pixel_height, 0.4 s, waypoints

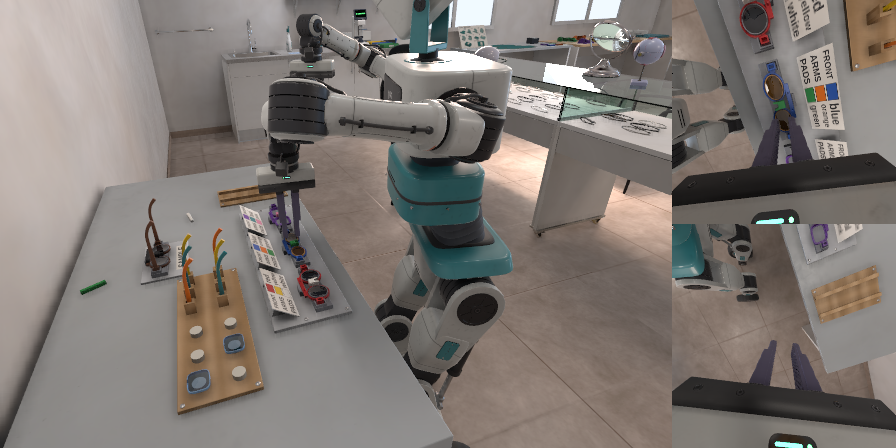R -76 314 1282, 0 100 0, -99 0 17, 28. L -127 491 863, 0 100 0, -98 0 -21, 18. Base. Camera 534, -2 48 88, 100 3 0

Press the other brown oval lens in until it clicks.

R314115220500500500500 L290233037500500500500 B500500500
